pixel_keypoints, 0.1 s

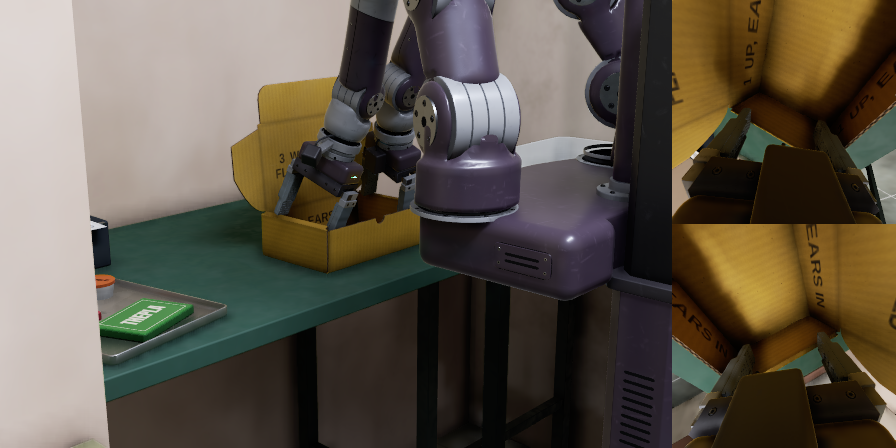R 87 -38 1620, -7 81 59, -57 -51 64, 91. L -47 -2 1484, -36 86 35, 74 49 -45, 90. Base. Camera 443, -1 -97 -26

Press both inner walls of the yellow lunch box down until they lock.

R556388506571499505534456505 L492410503494535499443492497 B500500500
